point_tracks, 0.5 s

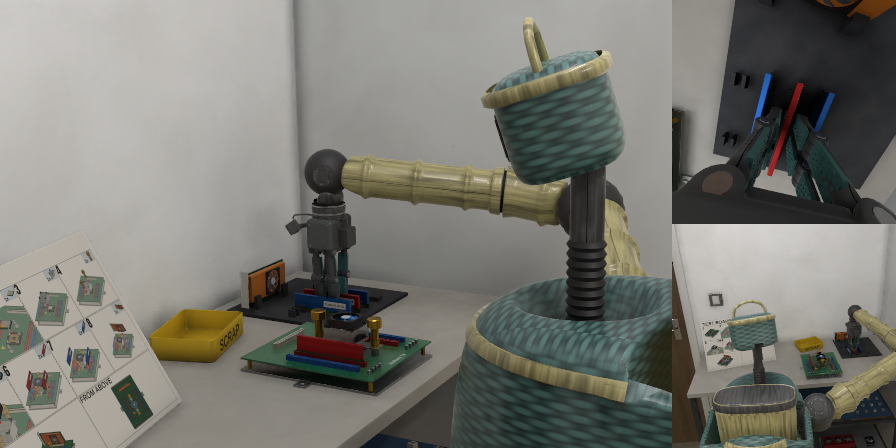R -9 129 2129, 3 97 22, 50 -21 84, 19. Base. Camera 642, -3 -97 -22
0: (328.4, 229.4, 2.102)
1: (325.2, 293.5, 2.113)
2: (335.5, 288.1, 2.145)
base: (0.000, 0.000, 0.000)

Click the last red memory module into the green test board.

0: (328.5, 229.1, 2.102)
1: (327.8, 291.9, 2.121)
2: (333.1, 289.1, 2.138)
